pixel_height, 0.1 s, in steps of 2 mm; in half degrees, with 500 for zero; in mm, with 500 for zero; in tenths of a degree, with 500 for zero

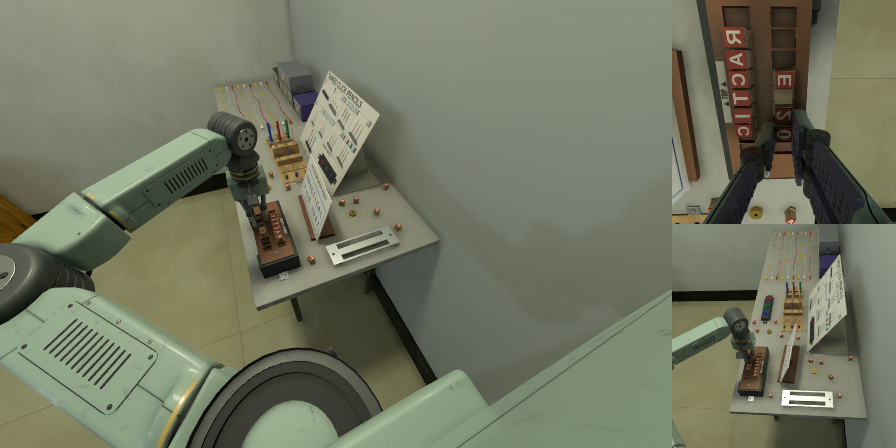R -214 478 454, -5 100 4, -93 -3 -37, 15. Base. Camera 1345, 0 75 66, 100 0 0

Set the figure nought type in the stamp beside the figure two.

R259216432500500500485 B500500500
